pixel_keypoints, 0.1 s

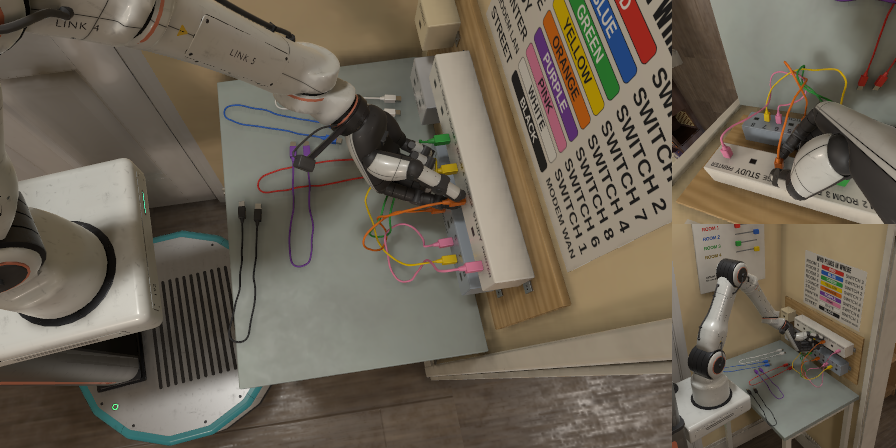R 180 -43 739, 90 42 -14, 2 28 96, 6, tips 22 46 176, 22 86 178, 9 61 104, -14 57 93, -31 56 81. Camera 920, -1 -32 -95

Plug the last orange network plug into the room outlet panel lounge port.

R544413501614453497610462504t500499500i499501500m499502504r500500501l500500502
